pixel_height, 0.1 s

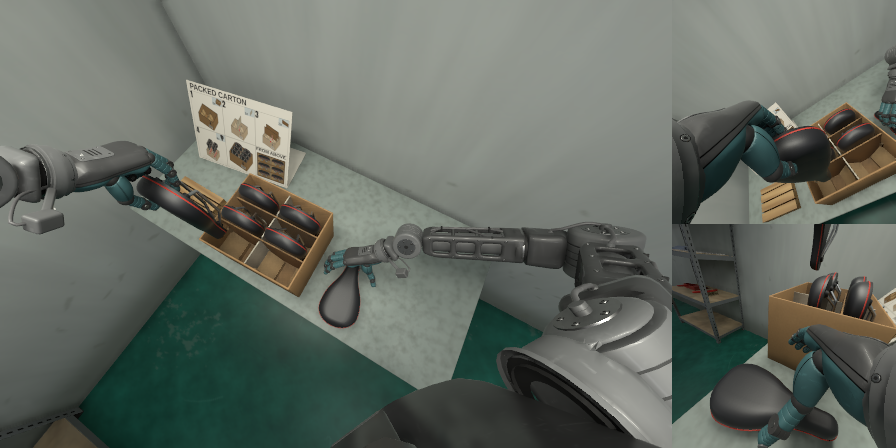R 40 757 130, -21 88 -43, -96 -10 27, 96, tips 15 -27 114, 21 120 115, 4 121 117, -13 121 113. L -316 398 222, 0 100 0, -47 0 -88, 29, tips 15 -22 124, 24 -66 125, 8 -66 125, -11 -43 56. Base. Head -30 68. Camera 896, 0 93 38, 100 0 0

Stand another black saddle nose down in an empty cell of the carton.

R348281127486506497500t501499500i500500500m500500500r500500500 L161192499500500500485t505460484i497521492m498521490r500500500 B500500500 E499500
